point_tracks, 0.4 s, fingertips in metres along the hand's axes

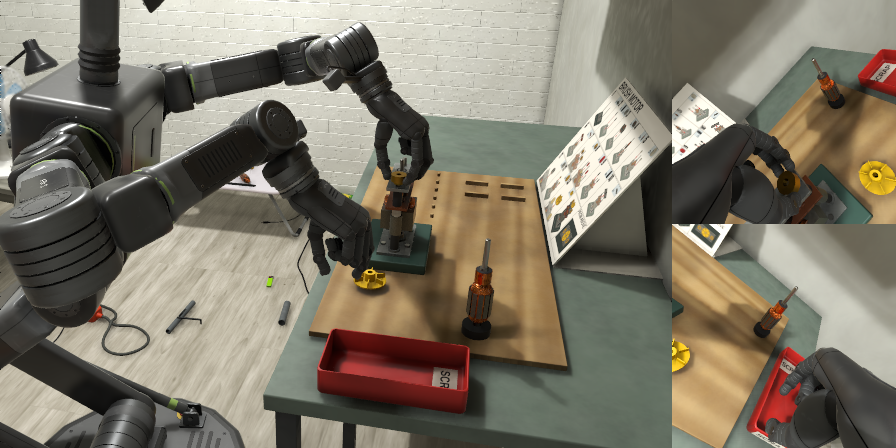R 7 63 929, -2 90 45, 98 11 -17, 17, tips 15 24 124, 15 69 125, 7 43 74, -10 40 66, -21 39 60. L 108 -84 1118, -2 90 44, -89 -22 39, 23, tips 15 -27 124, 24 -65 125, 6 -65 125, -10 -40 66, -22 -39 60. Base. Camera 601, 2 -90 -44
0: (342.2, 189.3, 0.875)
1: (327.3, 265.7, 0.932)
2: (353.0, 268.8, 0.926)
3 thumb: (0.015, 0.024, 0.124)
4 index: (0.015, 0.069, 0.125)
5 middle: (0.007, 0.043, 0.074)
6 ring: (-0.010, 0.040, 0.066)
7 little: (-0.021, 0.039, 0.060)
10: (403.1, 104.6, 1.064)
11: (386.6, 171.1, 1.126)
12: (410.3, 175.9, 1.109)
13 thumb: (0.015, -0.027, 0.124)
14 index: (0.024, -0.065, 0.125)
15 middle: (0.006, -0.065, 0.125)
16 ring: (-0.010, -0.040, 0.066)
17 little: (-0.022, -0.039, 0.060)
base: (0.000, 0.000, 0.000)

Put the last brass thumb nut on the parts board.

0: (342.2, 189.2, 0.875)
1: (327.4, 265.6, 0.932)
2: (352.9, 268.7, 0.926)
3 thumb: (0.015, 0.024, 0.125)
4 index: (0.015, 0.069, 0.126)
6 ring: (-0.010, 0.041, 0.066)
10: (403.0, 104.6, 1.064)
11: (388.2, 171.4, 1.125)
12: (408.5, 175.5, 1.110)
13 thumb: (0.015, -0.030, 0.123)
14 index: (0.024, -0.060, 0.125)
15 middle: (0.006, -0.062, 0.125)
17 little: (-0.021, -0.039, 0.060)
